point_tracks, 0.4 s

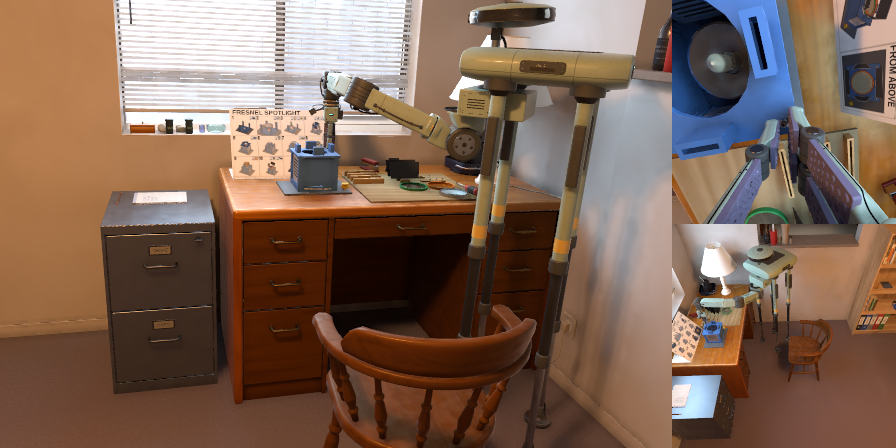R -27 -314 2326, -5 95 31, -6 -31 95, 8. Base. Camera 576, 5 -95 -31
0: (329.6, 112.4, 2.289)
1: (328.4, 143.8, 2.313)
2: (328.0, 142.5, 2.339)
base: (0.000, 0.000, 0.000)

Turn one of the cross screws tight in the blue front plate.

0: (329.1, 113.0, 2.287)
1: (326.2, 144.1, 2.315)
2: (329.4, 143.5, 2.331)
